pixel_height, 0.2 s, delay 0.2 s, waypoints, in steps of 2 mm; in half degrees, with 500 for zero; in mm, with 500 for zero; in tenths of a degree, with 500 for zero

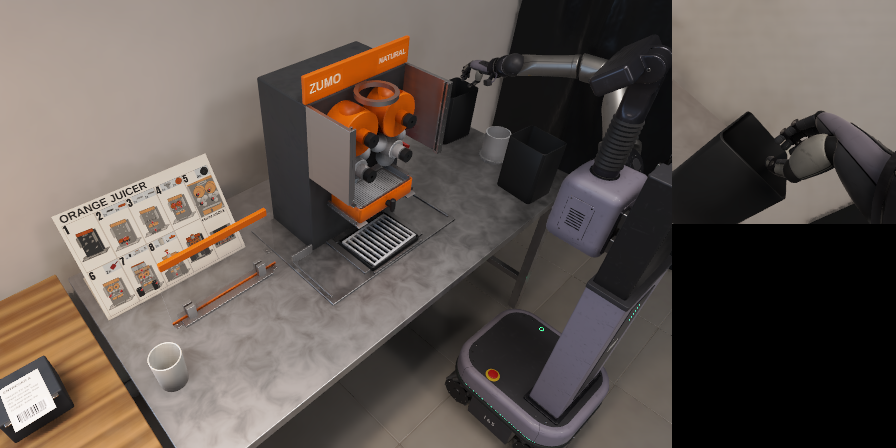R 466 809 1633, -25 91 34, -53 -42 74, 20, tips 13 24 104, 18 56 105, 4 58 105, -11 60 102. Base. Camera 1775, 0 68 74, 100 0 0

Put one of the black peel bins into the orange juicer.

R465095456500500500506t499496501i500503501m500500500 B500499500
